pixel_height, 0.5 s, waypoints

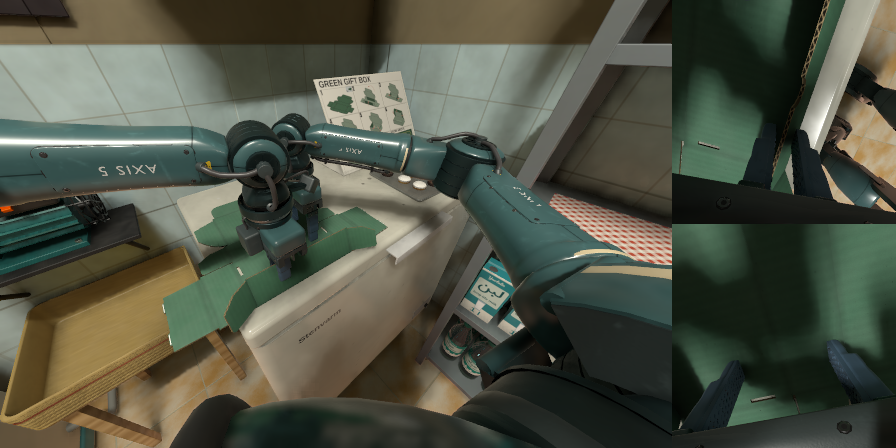R -78 335 412, 0 100 0, -60 0 80, 79. L -97 306 257, -4 100 4, 65 6 -75, 16. Base. Camera 350, 0 63 78, 100 0 0

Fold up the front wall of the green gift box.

R303229001500499499501 L287285012495500496499 B500500500
